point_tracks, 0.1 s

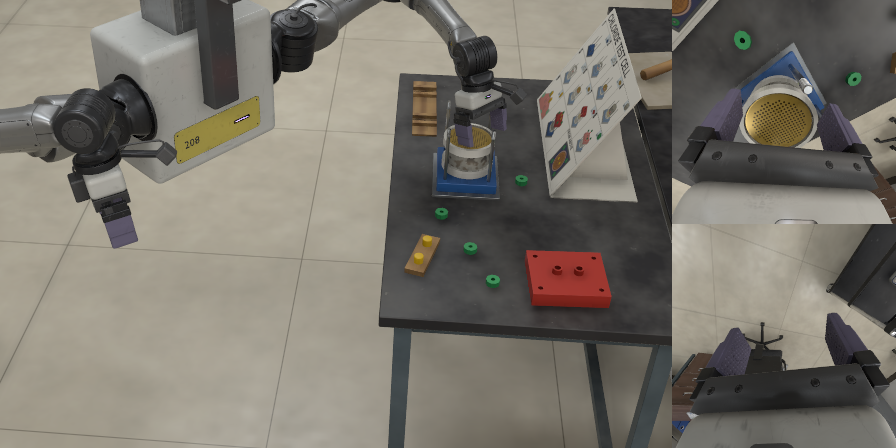R -334 -5 1491, 14 82 56, 37 48 -79, 94. L 319 -201 2135, 16 88 44, -77 39 -51, 94. Base. Camera 2088, 0 -79 -61
0: (94.1, 151.9, 1.423)
1: (108.7, 202.0, 1.536)
2: (123.1, 238.0, 1.446)
10: (476.1, 78.8, 2.081)
11: (462.9, 140.1, 2.106)
12: (499.0, 122.1, 2.164)
base: (0.000, 0.000, 0.000)

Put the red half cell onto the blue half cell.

0: (94.2, 151.9, 1.424)
1: (108.8, 202.0, 1.536)
2: (123.1, 238.0, 1.446)
10: (477.8, 66.0, 2.060)
11: (464.5, 128.0, 2.084)
12: (500.8, 110.1, 2.143)
